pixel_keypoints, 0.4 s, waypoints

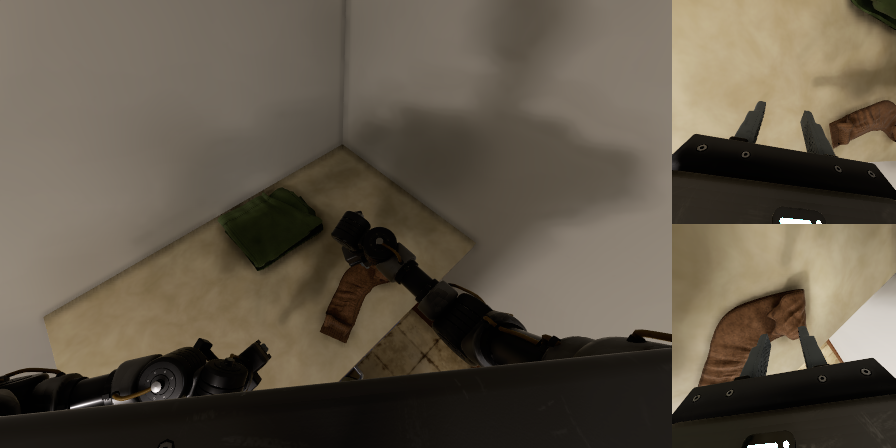R 113 110 823, 37 45 81, 89 -42 -17, 40. L -196 316 655, -3 22 97, 77 -62 17, 51. Base. Head -5 55. Camera 1629, 0 -57 -82

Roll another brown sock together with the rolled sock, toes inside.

R559519521539556499559547533 L401720500 B500500500
